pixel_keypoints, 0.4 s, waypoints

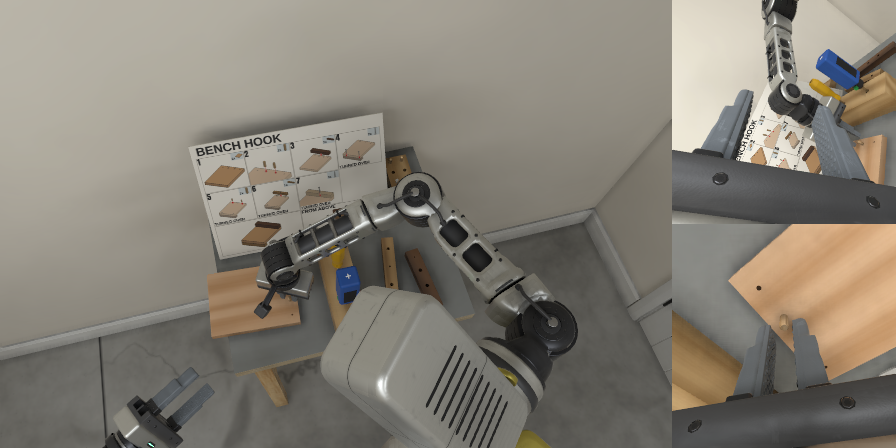R -104 158 1261, 1 42 91, -97 -22 11, 16. L -223 259 910, 71 -63 31, 24 63 73, 51. Base. Camera 1253, 0 -44 -90

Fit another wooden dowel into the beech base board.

R448574500456604500448602498 L301821500 B500500500
